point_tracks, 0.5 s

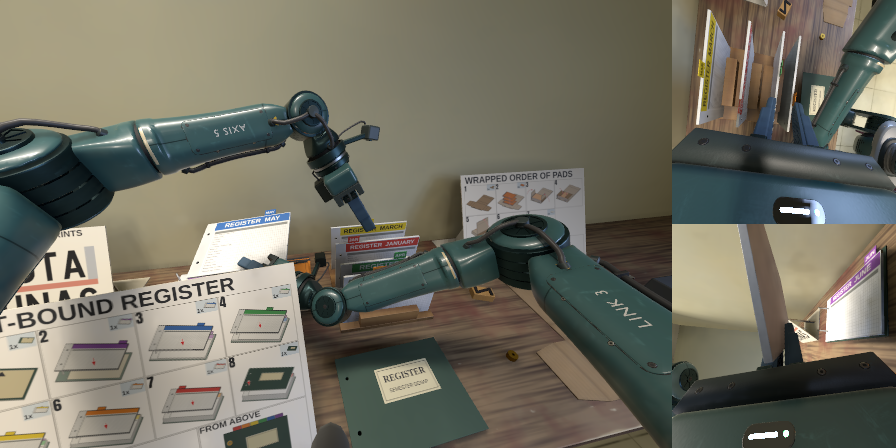R -189 86 473, -88 -27 40, 14 64 75, 5. L 57 -7 431, 51 75 42, 9 44 -89, 24. Base. Camera 491, 0 -84 -54
0: (291.0, 285.4, 0.425)
1: (243.0, 260.8, 0.464)
2: (248.1, 266.7, 0.482)
10: (332.8, 166.1, 0.380)
11: (367.3, 224.6, 0.412)
12: (362.6, 214.9, 0.451)
base: (0.000, 0.000, 0.000)

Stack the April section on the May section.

0: (259.2, 302.6, 0.464)
1: (216.0, 280.4, 0.500)
2: (219.4, 285.5, 0.513)
10: (342.0, 191.0, 0.394)
11: (373.7, 243.4, 0.436)
12: (367.9, 231.4, 0.473)
